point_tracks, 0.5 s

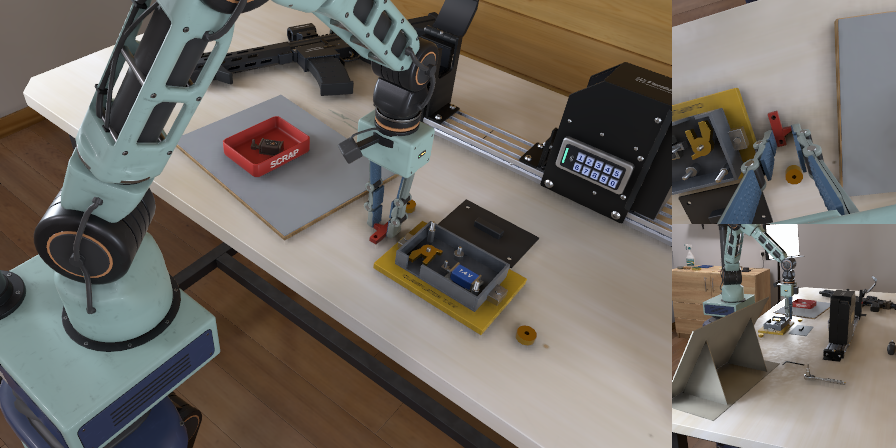R 78 -9 1008, -4 73 68, -76 -46 45, 26. Base. Camera 697, 4 -73 -68
0: (391.4, 157.5, 0.927)
1: (395.4, 224.3, 0.997)
2: (372.5, 211.2, 1.018)
base: (0.000, 0.000, 0.000)

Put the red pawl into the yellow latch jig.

0: (391.9, 153.2, 0.921)
1: (389.3, 216.8, 0.998)
2: (379.3, 211.1, 1.007)
